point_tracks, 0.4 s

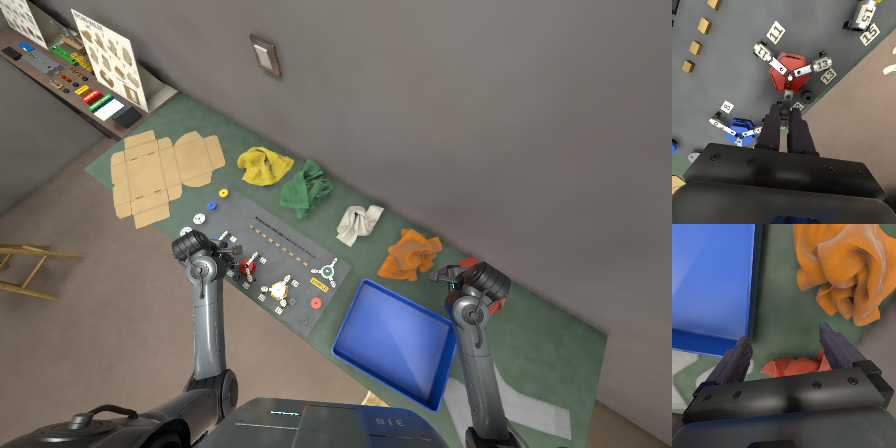R 339 205 698, 0 36 93, 7 -93 36, 94. L -379 134 784, 0 36 93, -8 93 -36, 15. Base. Camera 868, 0 -36 -93
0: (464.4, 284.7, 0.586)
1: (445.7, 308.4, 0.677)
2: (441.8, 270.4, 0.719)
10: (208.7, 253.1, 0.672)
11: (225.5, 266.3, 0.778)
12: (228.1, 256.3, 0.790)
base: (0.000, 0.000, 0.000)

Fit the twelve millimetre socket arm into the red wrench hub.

0: (464.5, 284.7, 0.586)
1: (445.8, 308.4, 0.677)
2: (441.9, 270.5, 0.718)
10: (214.3, 255.9, 0.701)
11: (230.3, 266.1, 0.809)
12: (231.6, 260.6, 0.817)
